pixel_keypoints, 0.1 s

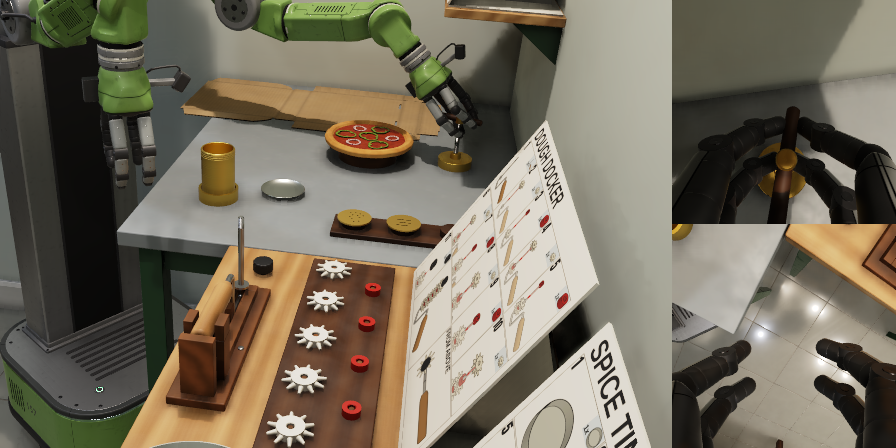R -295 -81 1095, -6 88 47, 40 45 -80, 55, tips 19 -36 147, 18 36 147, -18 36 147, -18 -35 146. L 255 -195 1509, 62 77 14, -33 42 -85, 6, tips 18 17 145, 18 -5 145, -18 -9 146, -18 10 147. Base. Camera 605, 6 -88 -46

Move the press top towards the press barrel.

R288293500289400498298429502i500500500m500500500r500500500 L591272497627347499629342496t500485494i500523487m500526486r500473485 B500500500
